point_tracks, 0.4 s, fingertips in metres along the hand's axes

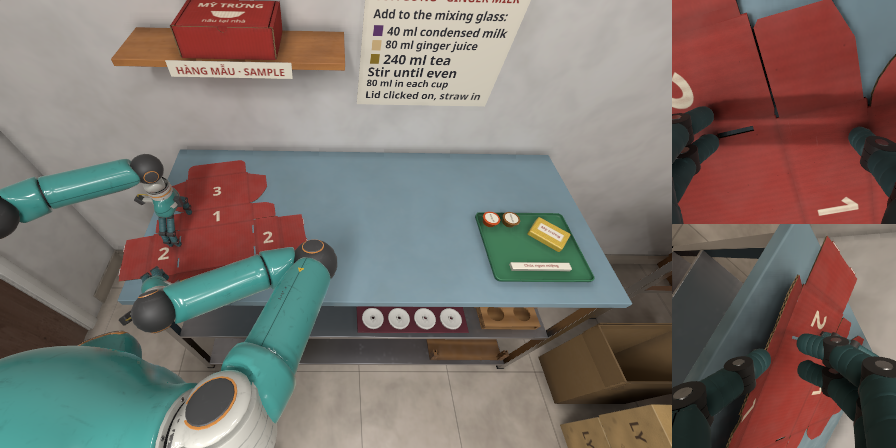R -410 151 799, -39 -1 92, -53 -82 -23, 19, tips 0 -19 145, 12 18 146, -12 18 146. L -464 6 997, -2 60 80, 9 -80 60, 102, tips 0 59 146, 12 -61 147, -12 -59 146. Base. Camera 833, 2 -60 -80
0: (159.9, 296.4, 0.689)
1: (169.7, 292.1, 0.804)
2: (159.1, 279.4, 0.795)
3 thumb: (0.000, -0.019, 0.145)
4 index: (0.012, 0.018, 0.146)
5 middle: (-0.012, 0.018, 0.146)
10: (164.6, 198.8, 0.900)
11: (187.7, 209.4, 1.033)
12: (172.7, 241.9, 0.960)
13 thumb: (0.000, 0.059, 0.146)
14 index: (0.012, -0.061, 0.147)
15 middle: (-0.012, -0.059, 0.146)
base: (0.000, 0.000, 0.000)

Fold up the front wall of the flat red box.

0: (177.0, 291.8, 0.714)
1: (180.6, 290.3, 0.826)
2: (168.8, 278.9, 0.815)
4 index: (0.012, 0.019, 0.147)
5 middle: (-0.012, 0.019, 0.147)
10: (166.7, 203.6, 0.913)
11: (189.3, 213.7, 1.045)
12: (174.4, 245.9, 0.972)
13 thumb: (0.000, 0.058, 0.146)
14 index: (0.012, -0.062, 0.146)
